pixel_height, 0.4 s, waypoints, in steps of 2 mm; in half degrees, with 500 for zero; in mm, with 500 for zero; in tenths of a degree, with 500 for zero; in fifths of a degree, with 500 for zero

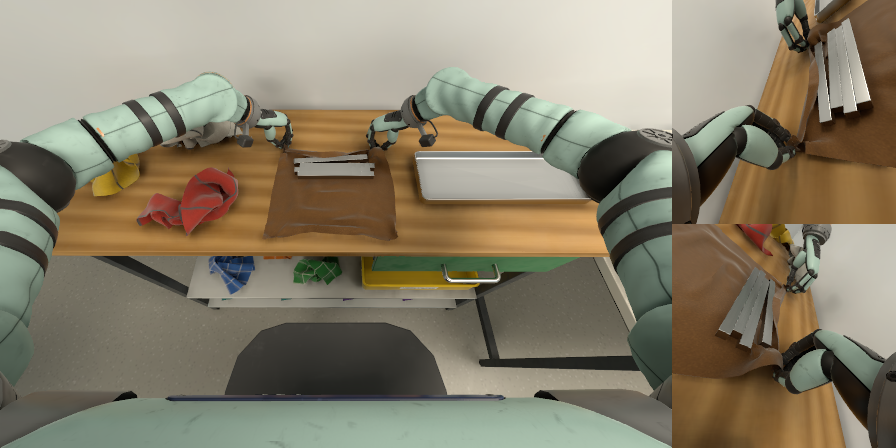R 109 490 473, -2 100 1, -92 -2 39, 0, tips 13 38 101, 18 48 104, 3 48 103. L -135 487 483, 2 100 2, -78 3 -63, 0, tips 13 -36 102, 19 -47 105, 4 -45 103. Base. Head 0 55. Camera 1354, 0 88 47, 100 0 0

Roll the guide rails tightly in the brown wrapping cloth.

R379146434t501508497i500491497m500497500 L281144433t502491496i498509497m500500500 B500500500 E499500
